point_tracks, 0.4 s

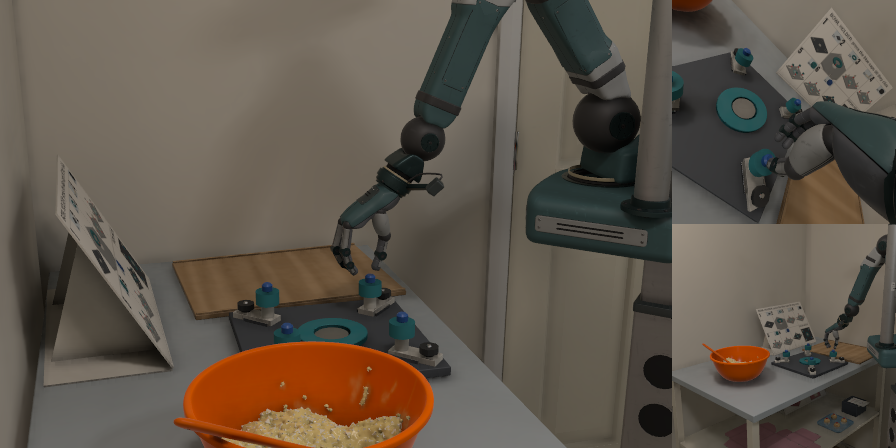R 48 69 1522, 4 96 29, -97 10 -22, 26, tips 15 27 124, 24 68 125, 6 68 126. Base. Camera 606, 0 -96 -28
0: (361.1, 196.0, 1.487)
1: (375.9, 261.8, 1.527)
2: (350.3, 264.9, 1.517)
3: (0.015, 0.027, 0.124)
4: (0.024, 0.068, 0.125)
5: (0.006, 0.068, 0.126)
base: (0.000, 0.000, 0.000)

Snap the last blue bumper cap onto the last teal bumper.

0: (369.5, 204.6, 1.495)
1: (382.8, 270.3, 1.535)
2: (356.8, 272.9, 1.524)
4: (0.024, 0.068, 0.126)
5: (0.006, 0.067, 0.126)
